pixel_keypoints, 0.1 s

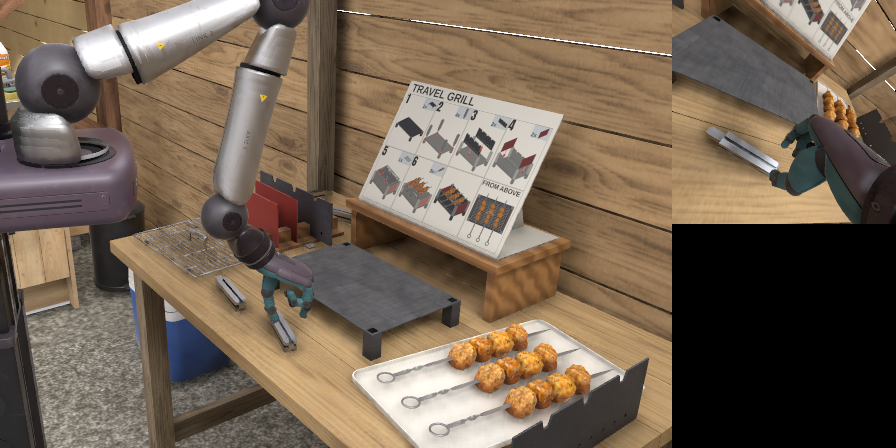R -83 160 1270, -2 93 38, 93 -12 34, 23, tips 15 21 124, 15 73 125, 6 44 74, -10 40 66, -22 39 60. Base. Camera 686, 2 -93 -37

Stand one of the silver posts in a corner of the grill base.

R452544501440638500465632502t500500500i500500500m500500500r500500500l500500500
